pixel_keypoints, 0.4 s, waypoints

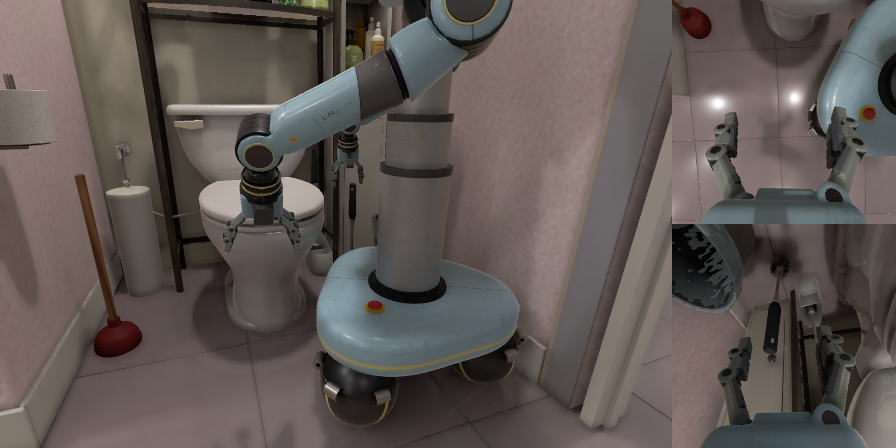R 41 -149 1260, 0 76 65, -100 6 -7, 80. L -142 43 680, -13 71 69, 97 -6 25, 104. Camera 700, 0 -94 -33

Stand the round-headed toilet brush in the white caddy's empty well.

R515395506528441497500440506 L425461500
